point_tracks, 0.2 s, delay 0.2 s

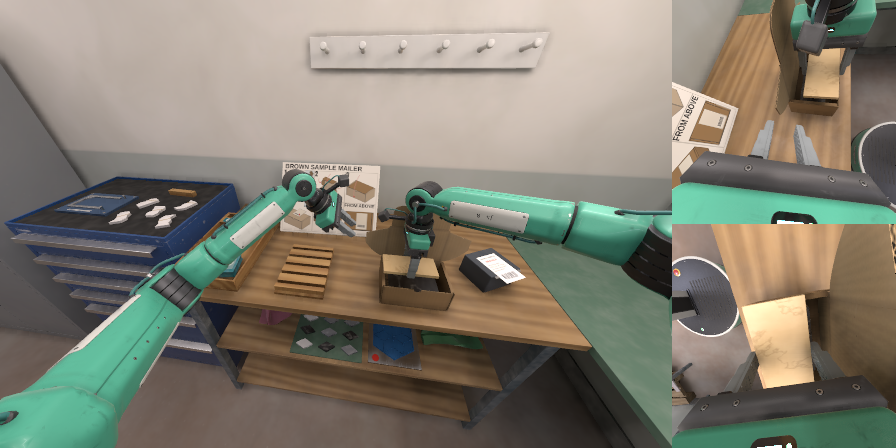R 213 115 651, -1 85 52, 14 -52 85, 75. L 45 11 668, 66 52 55, -9 78 -62, 30. Base. Camera 593, 0 -83 -56
0: (416.4, 227.9, 0.588)
1: (410.6, 274.2, 0.611)
2: (406.2, 252.5, 0.691)
10: (322.4, 204.2, 0.602)
11: (349.7, 233.6, 0.652)
12: (350.5, 220.3, 0.683)
base: (0.000, 0.000, 0.000)

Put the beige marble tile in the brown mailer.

0: (425.0, 230.3, 0.599)
1: (417.9, 273.5, 0.632)
2: (413.5, 253.5, 0.701)
10: (330.3, 191.5, 0.641)
11: (357.5, 223.2, 0.661)
12: (358.4, 213.9, 0.702)
